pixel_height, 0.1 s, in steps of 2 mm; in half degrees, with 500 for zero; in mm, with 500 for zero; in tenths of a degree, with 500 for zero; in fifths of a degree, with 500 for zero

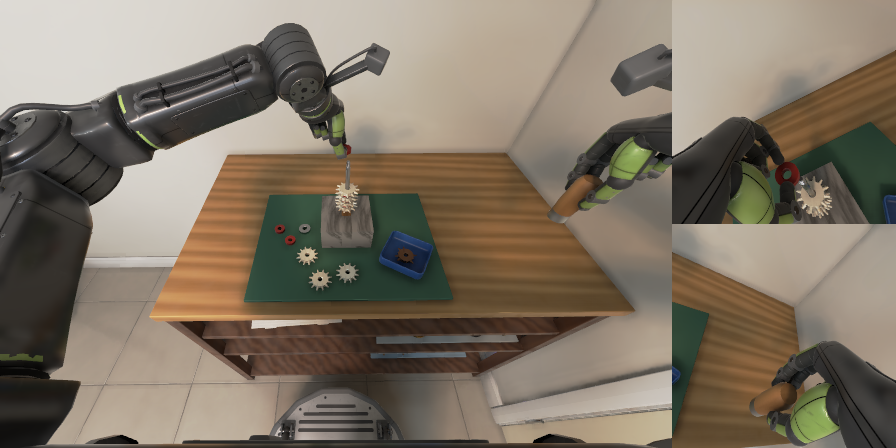R 357 239 270, -1 100 0, 40 0 91, 20, tips 14 28 125, 25 64 126, 7 60 124, -10 43 56, -22 42 51. L 15 286 453, 27 96 0, 0 0 -100, 11, tips 17 -28 107, 17 -65 108, 6 -44 65, -10 -42 58, -22 -41 53. Base. Head 0 49. Camera 1349, 0 75 66, 100 0 0

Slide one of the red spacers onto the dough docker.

R584191555500500500485t504520494i497485495m500495498r500500500l500500500 L344152529500500500496t500498499i500503499m500500501r500500500l500500500 B500500500 E500500
